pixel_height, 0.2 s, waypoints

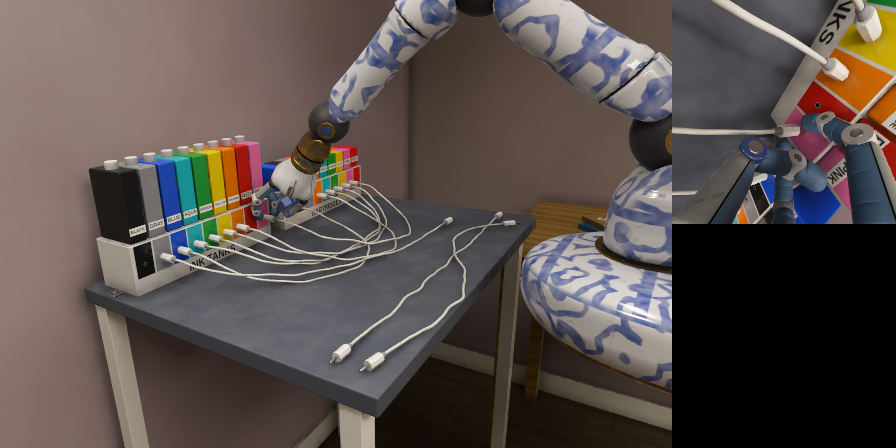R -141 297 973, -50 79 35, -65 -61 45, 35, tips 0 29 103, 20 17 147, -20 11 147. Base. Camera 352, -1 31 95, 100 4 0

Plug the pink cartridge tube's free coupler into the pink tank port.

R278218054496498495502t500500500i504499501m500500500 B500500500
